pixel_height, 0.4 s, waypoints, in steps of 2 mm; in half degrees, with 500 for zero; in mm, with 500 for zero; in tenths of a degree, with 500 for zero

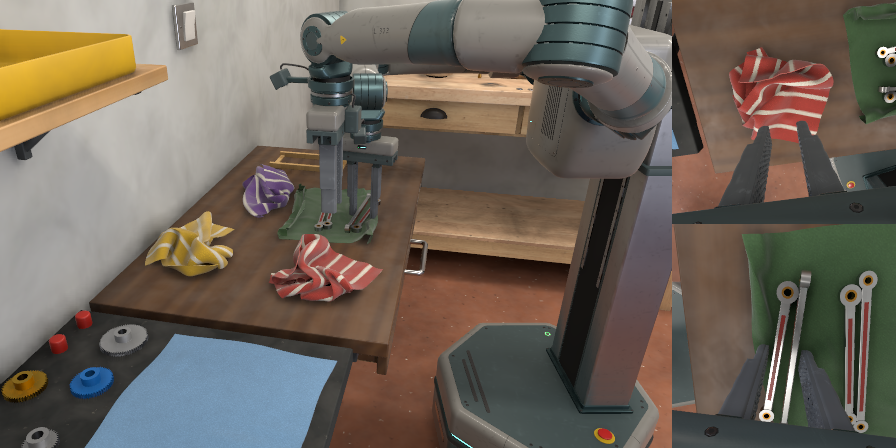R 63 507 1085, 0 100 0, -94 0 33, 35. L -5 371 832, 1 100 0, 21 0 98, 30. Base. Camera 1333, 0 45 89, 100 -1 0

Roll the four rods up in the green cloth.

R363209413500500500496 L331200481
